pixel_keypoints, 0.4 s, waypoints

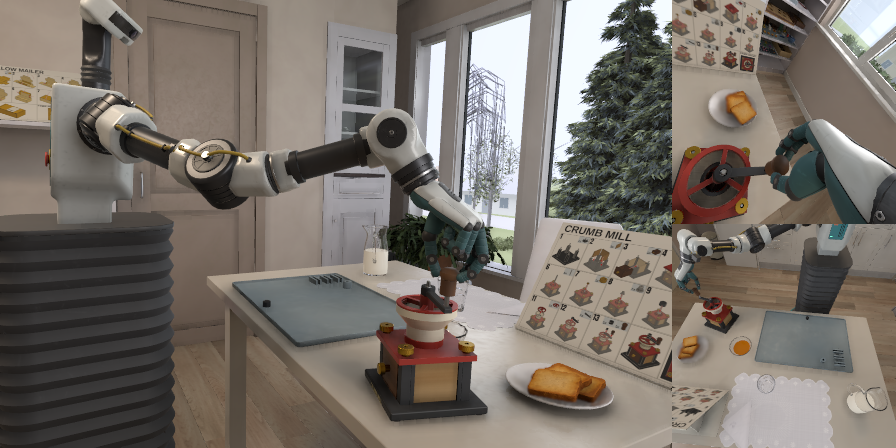R 174 71 715, -7 98 19, 94 13 -31, 23, tips 15 26 124, 24 64 125, 6 64 125, -10 43 56, -22 42 51. Base. Camera 1143, 3 -99 -12

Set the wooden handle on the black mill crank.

R620469505601582501620586508t501513497i499494498m500493497r500500500l500500500 B500500500
